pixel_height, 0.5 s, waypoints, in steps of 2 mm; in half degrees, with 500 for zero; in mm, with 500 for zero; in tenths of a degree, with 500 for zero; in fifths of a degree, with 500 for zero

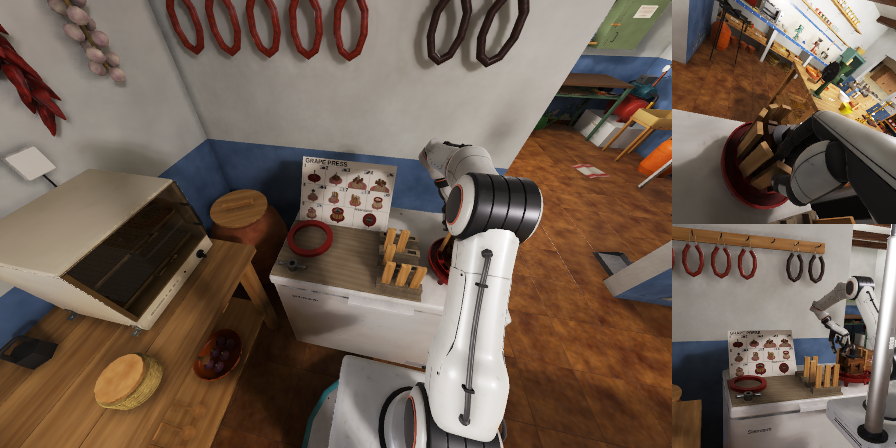R 428 607 553, 2 100 -2, 74 -3 -68, 14, tips 21 48 176, 34 83 178, 9 84 178, -14 61 79, -31 59 72. Base. Head 12 46. Camera 1636, 0 72 69, 100 0 0

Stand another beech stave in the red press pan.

R446234529501540500524t500489500i500512500m500512500r500497511l501497509 B500500500 E500500
